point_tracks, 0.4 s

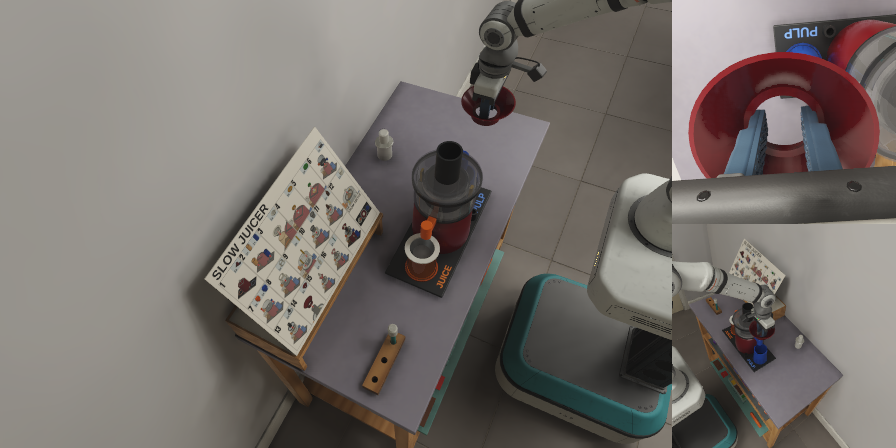R 346 -261 1128, 12 52 85, -47 78 -41, 26. Camera 1177, -12 -53 -84
0: (493.7, 67.8, 1.027)
1: (489.4, 102.1, 1.138)
2: (482.4, 115.9, 1.119)

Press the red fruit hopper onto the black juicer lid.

0: (473.9, 74.0, 0.949)
1: (471.6, 109.7, 1.061)
2: (463.0, 126.1, 1.040)
